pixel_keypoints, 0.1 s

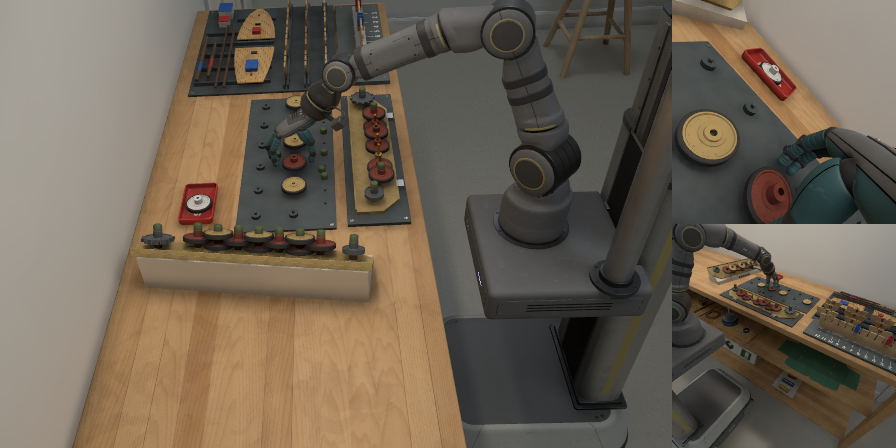R -88 -135 1363, 4 73 68, -100 5 1, 60, tips 12 3 104, 20 75 105, 5 75 105. Base. Camera 1673, -4 -73 -68

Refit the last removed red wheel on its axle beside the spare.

R452332503478404503437407503t500499500i500500500m500500500 B500500500
